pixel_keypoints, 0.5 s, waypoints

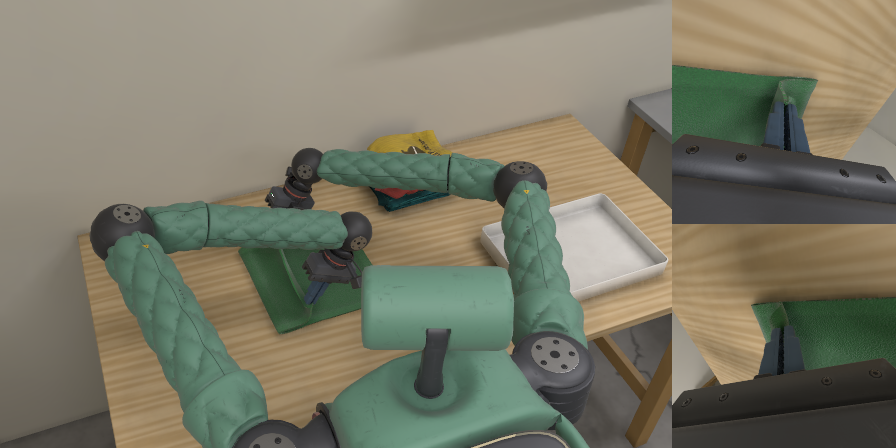R -158 17 1912, -45 76 47, 80 11 59, 3. L -58 173 1746, -45 76 47, -80 -11 -59, 4. Base. Camera 1389, -1 -73 -68

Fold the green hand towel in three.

R468469519439519514449522517 L506567520477620517482621515 B500500500
